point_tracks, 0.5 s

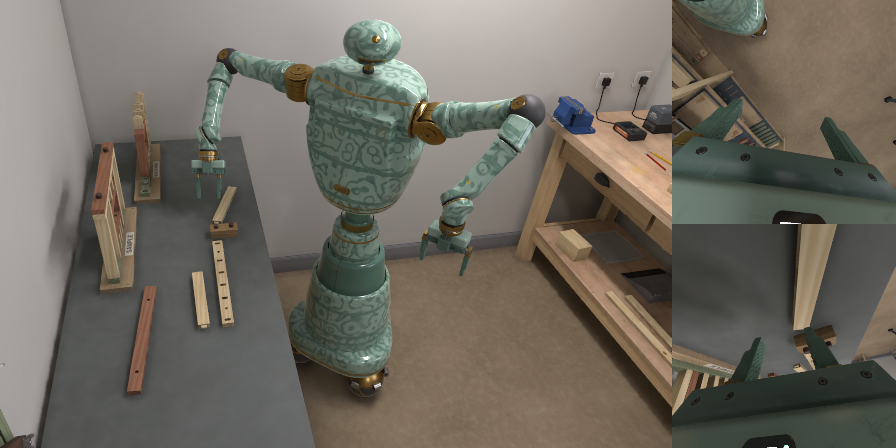R -443 -100 1932, -2 99 12, 99 1 10, 56. L 303 112 1582, -7 80 60, 86 35 -37, 110. Base. Camera 2021, 7 -80 -60
0: (207.4, 159.4, 1.917)
1: (196.6, 194.0, 1.928)
2: (218.9, 194.3, 1.936)
10: (449.4, 228.7, 1.510)
11: (463.0, 270.8, 1.558)
12: (420.5, 253.7, 1.606)
base: (0.000, 0.000, 0.000)

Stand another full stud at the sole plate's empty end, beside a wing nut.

0: (207.5, 159.6, 1.916)
1: (196.7, 194.2, 1.927)
2: (219.0, 194.4, 1.935)
10: (449.6, 229.2, 1.510)
11: (463.1, 271.3, 1.557)
12: (420.6, 254.1, 1.606)
base: (-0.058, 0.027, -0.183)
